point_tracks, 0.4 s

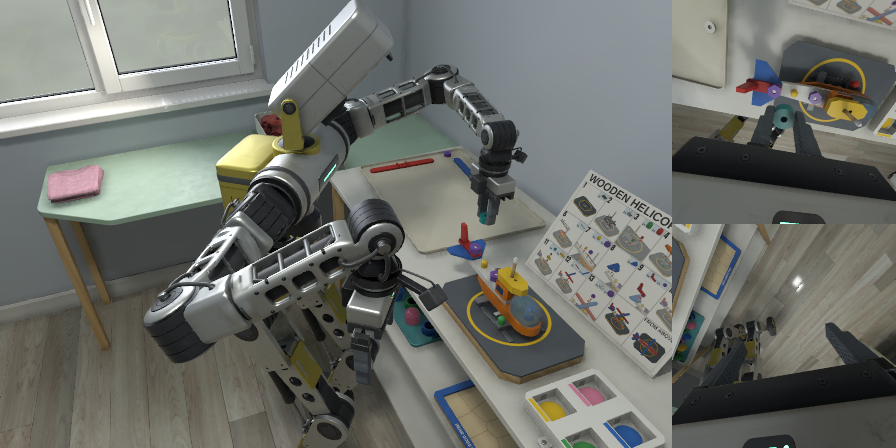R 59 178 758, 4 82 56, -34 54 -77, 110. L 358 -19 1219, 4 82 57, 32 53 -78, 27. Base. Camera 917, -4 -82 -57
0: (374.6, 281.9, 0.690)
1: (386.1, 313.6, 0.808)
2: (361.5, 377.6, 0.708)
10: (492.4, 170.6, 1.151)
11: (490.9, 220.0, 1.201)
12: (480.0, 209.8, 1.238)
base: (0.000, 0.000, 0.000)

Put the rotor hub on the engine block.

0: (374.5, 282.2, 0.690)
1: (386.0, 313.8, 0.808)
2: (361.4, 377.8, 0.708)
10: (516.7, 188.7, 1.075)
11: (511.0, 237.6, 1.134)
12: (505.6, 232.8, 1.150)
